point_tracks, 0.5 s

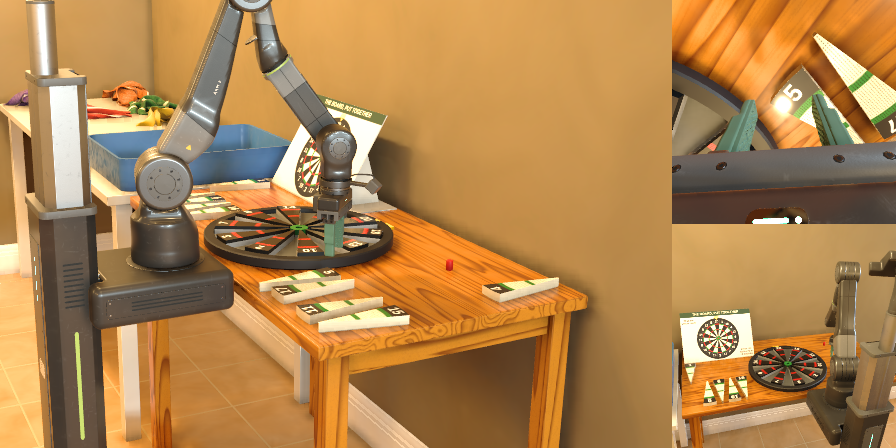R -4 48 2095, -2 96 29, -28 27 -92, 54. Base. Camera 700, 2 -96 -28
0: (334.3, 191.4, 2.061)
1: (337.7, 240.1, 2.129)
2: (328.1, 250.1, 2.061)
base: (0.000, 0.000, 0.000)

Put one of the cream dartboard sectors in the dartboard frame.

0: (350.2, 206.4, 1.948)
1: (347.5, 257.4, 2.017)
2: (349.6, 269.0, 1.946)
